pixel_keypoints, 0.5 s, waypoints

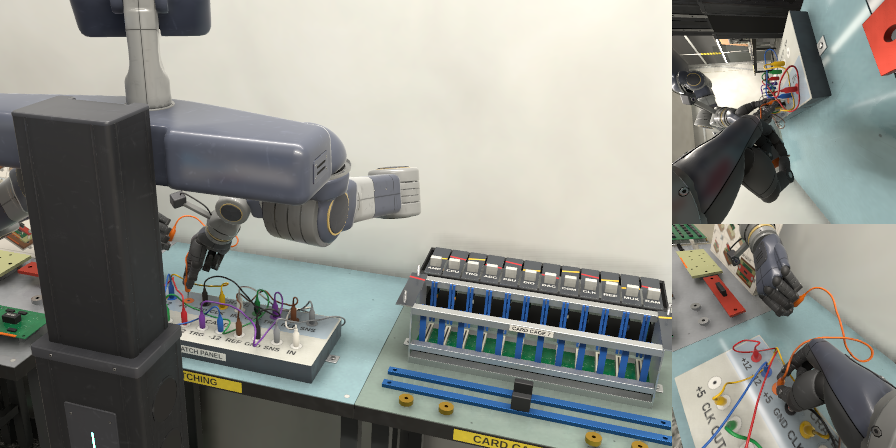R -304 117 1508, -37 92 13, -24 -23 94, 0, tips 11 38 123, 17 56 126, 7 45 63, -10 43 56, -22 42 51. L -367 46 1637, 74 47 48, -33 -37 87, 0, tips 18 -38 106, 19 -52 108, 7 -45 63, -10 -43 56, -22 -42 51. Base. Camera 787, 1 -92 -39

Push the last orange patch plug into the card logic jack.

R373506500352589498352583502t508526488i504471485m500500500r500500500l500500500 L289491500t500496498i501505497m500500500r500500500l500500500
